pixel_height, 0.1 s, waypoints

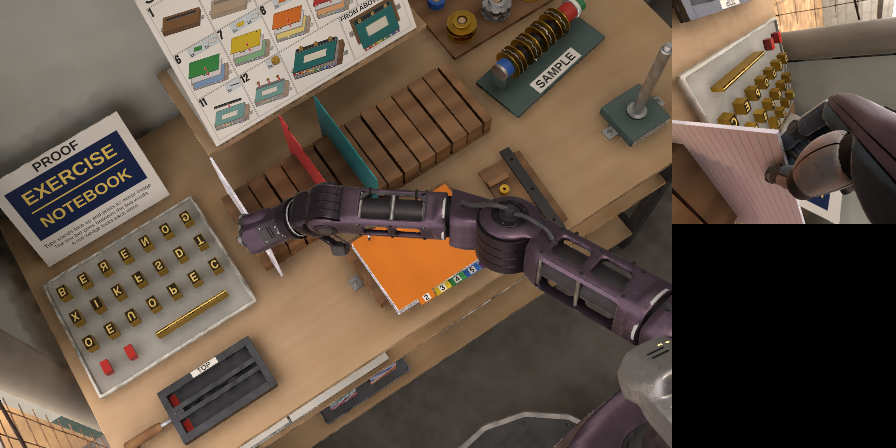R -245 1264 512, -33 79 52, -84 0 -54, 0, tips 13 34 104, 20 44 105, 5 44 105, -8 34 51, -17 33 46. Base. Camera 1413, -8 92 38, 100 9 0

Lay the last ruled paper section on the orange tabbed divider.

R252220189500500500500t506535478i495482490m498483489r500500498l500500498 B500500500
